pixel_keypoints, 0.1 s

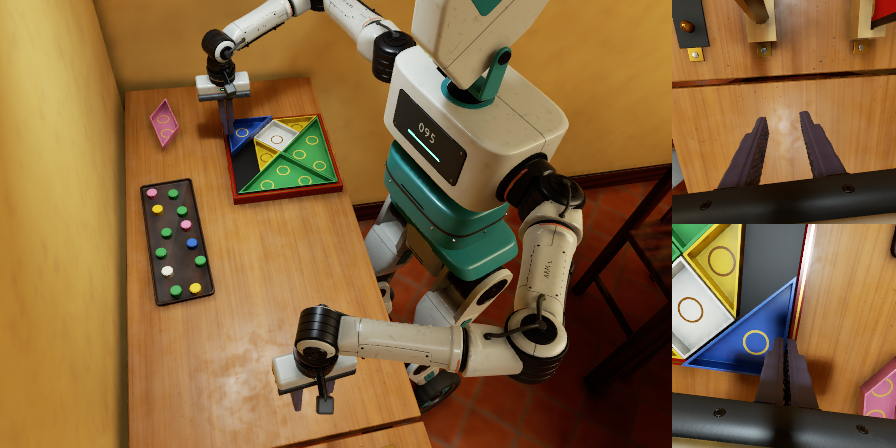R -293 -260 1498, -6 61 79, -97 14 -19, 3. L -46 315 994, -8 62 78, -95 20 -26, 40. Base. Camera 1096, 8 -61 -79

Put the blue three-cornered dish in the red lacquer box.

R388307504394359504390360505 B500500500
